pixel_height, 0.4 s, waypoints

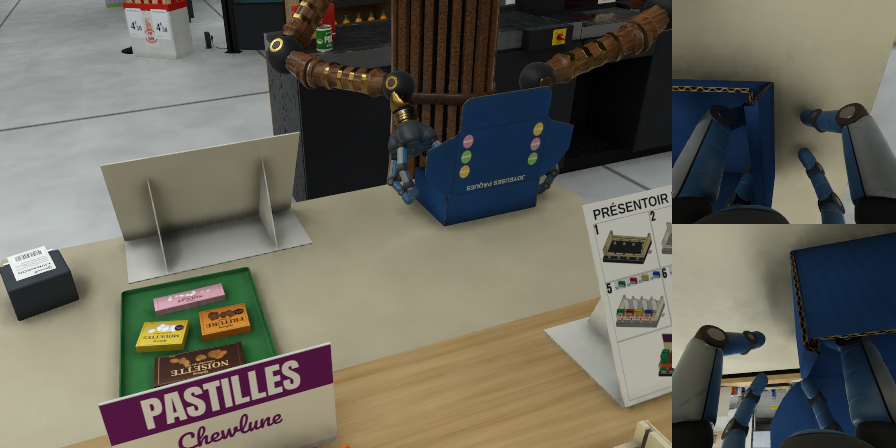R 188 663 1331, 17 74 -65, 77 -51 -38, 87, tips 0 -49 178, 50 -3 178, -5 57 180, -49 0 179. L 461 715 1452, -3 100 -2, 42 3 91, 71, tips 0 45 179, 44 1 178, 0 -45 179, -45 0 179. Base. Camera 735, -2 49 87, 100 5 0

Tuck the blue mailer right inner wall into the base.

R420198054503506507485t500500500i462492487m517466490r500500500 L523186010502500496485t500499500i495512499m486514496r500500500 B500500500
